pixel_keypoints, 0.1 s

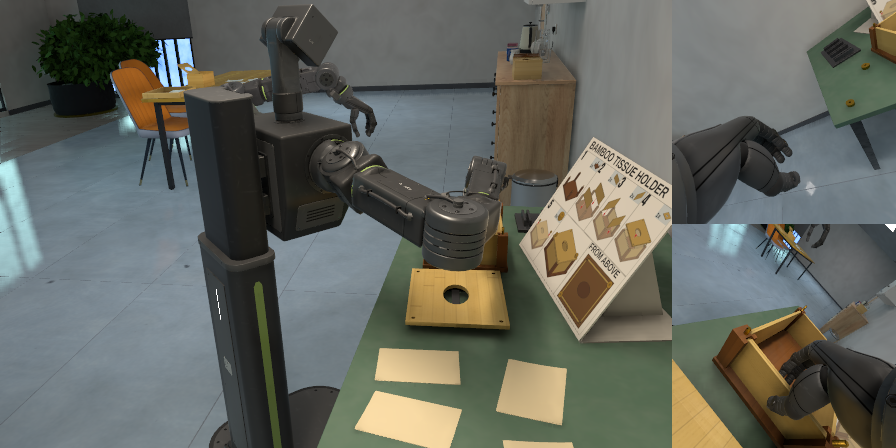R 288 33 1272, 5 93 37, -3 -37 93, 23, tips 13 22 105, 18 57 106, 3 57 105, -10 58 102, -23 59 92. L 83 -276 1730, 6 93 36, -99 11 -12, 20, tips 12 -23 104, 18 -55 106, 3 -56 106, -11 -56 102, -23 -58 92. Base. Camera 592, -6 -93 -37

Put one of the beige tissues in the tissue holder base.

R629409484630494478624480490t500492500i500508500m500508500r500507500l500507500 L524304500t500500501i500500500m500500500l500500500 B500500500
